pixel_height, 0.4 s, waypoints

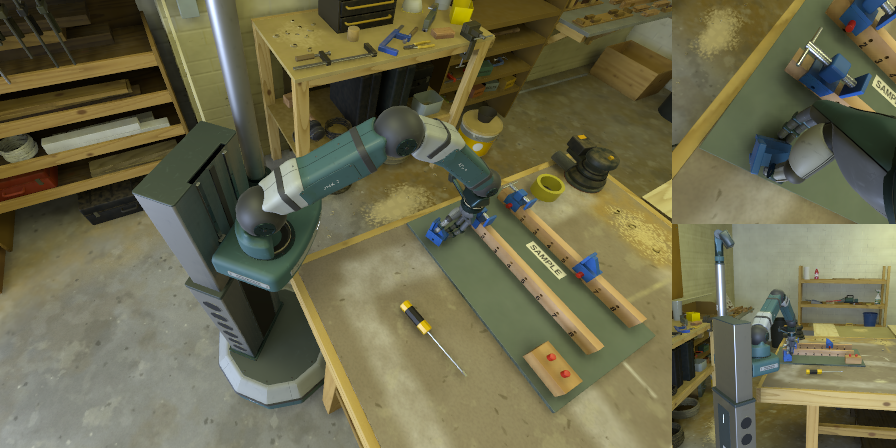R 389 861 604, -57 80 -19, 76 60 25, 46, tips 14 15 124, 21 75 125, 4 78 126. Base. Camera 915, 4 81 58, 100 -5 0

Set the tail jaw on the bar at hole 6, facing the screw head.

R443230056500500500513t501493500i500509500m500506500 B500500500
